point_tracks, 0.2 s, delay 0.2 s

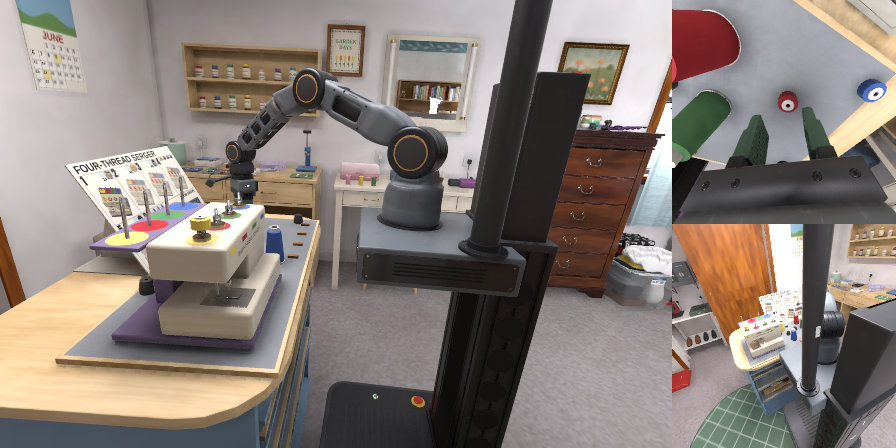R -312 -53 1090, -4 95 32, -57 -29 77, 44. Base. Camera 406, 5 -94 -33
0: (241.0, 172.0, 1.051)
1: (246.2, 209.8, 1.065)
2: (239.5, 205.1, 1.114)
base: (0.000, 0.000, 0.000)

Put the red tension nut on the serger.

0: (241.4, 180.9, 1.064)
1: (246.6, 218.1, 1.078)
2: (239.9, 213.1, 1.127)
